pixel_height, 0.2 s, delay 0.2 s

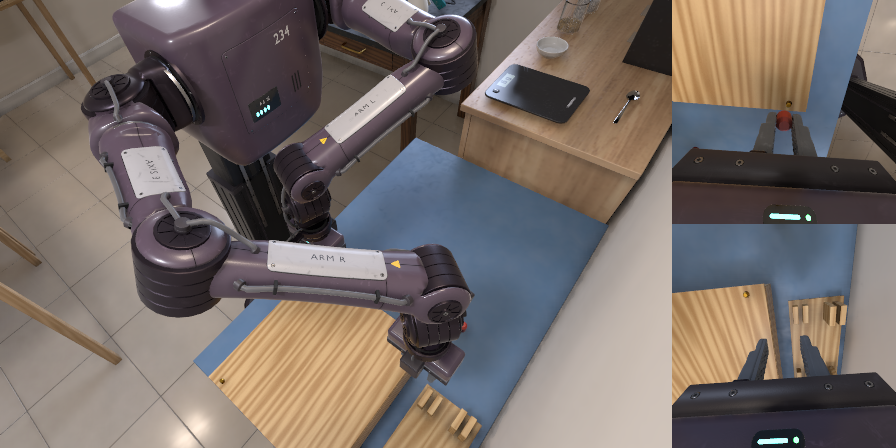R 71 729 218, -1 100 0, 75 0 -66, 40. L -107 747 450, 0 100 0, -76 0 65, 19. Base. Camera 901, -8 80 59, 99 10 0

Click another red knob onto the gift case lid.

R439344168500500500500 L319262145499500500481 B500500500
